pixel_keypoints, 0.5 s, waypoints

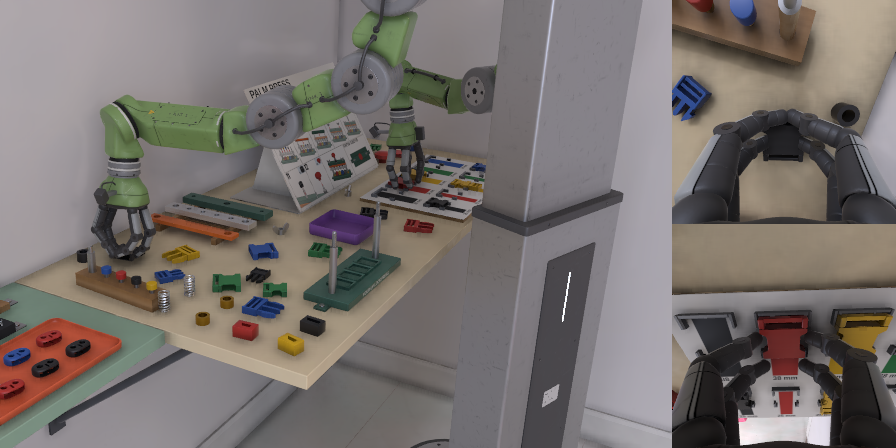R 176 -107 1992, 10 95 30, 47 -31 83, 45, tips 18 -31 147, 18 30 146, -18 25 146, -18 -25 145. L -409 53 1542, -8 97 23, -95 -14 26, 0, tips 18 9 141, 18 -3 139, -18 -20 145, -18 21 146. Base. Camera 657, 4 -93 -37

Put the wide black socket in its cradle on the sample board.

R562346483559425480572413486t500495500i500506500m500511501r500489501 L322390516312482513334482517t500512505i500483507m500501501r500499501 B500500500
